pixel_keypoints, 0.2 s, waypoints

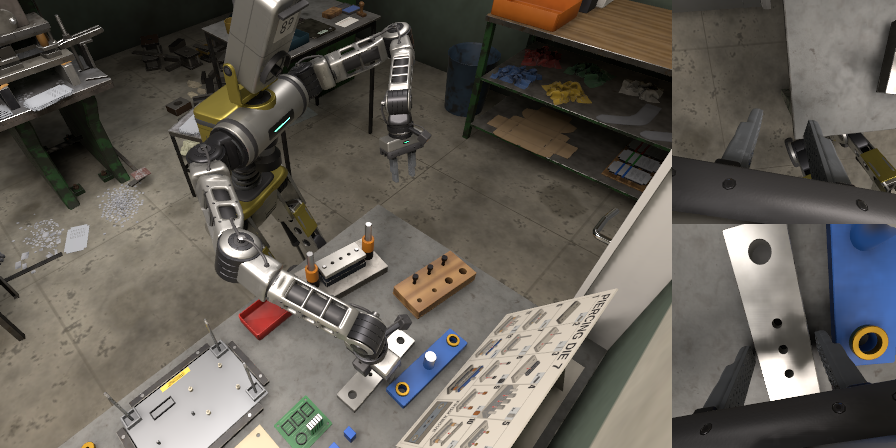R 91 317 959, 17 56 81, 73 48 -48, 62. L 190 -139 1212, 15 82 55, -89 35 -28, 43. Base. Camera 935, -3 -69 -73

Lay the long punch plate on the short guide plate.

R534686502 L563366500 B500500500
